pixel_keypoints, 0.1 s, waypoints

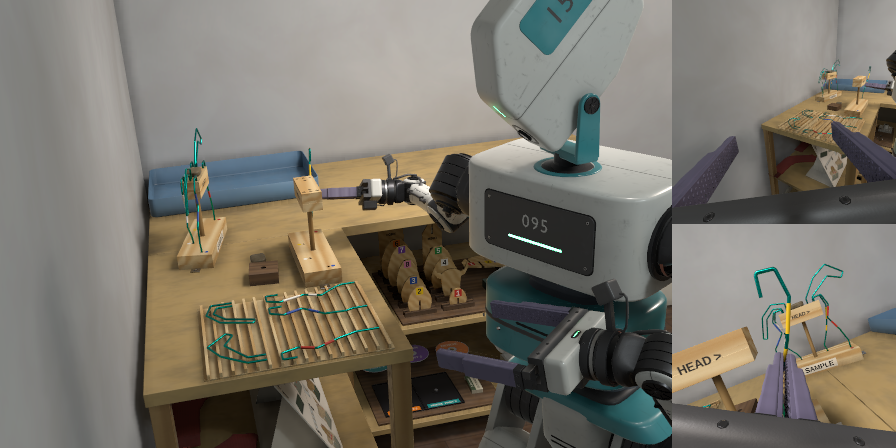R -55 -76 2014, -100 4 -8, -7 14 99, 4. L 190 150 1075, -73 -5 68, 64 -40 66, 128. Base. Camera 1639, -7 -93 -37

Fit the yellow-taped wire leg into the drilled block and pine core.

R513460495467464495467466491 L716682500 B499500500
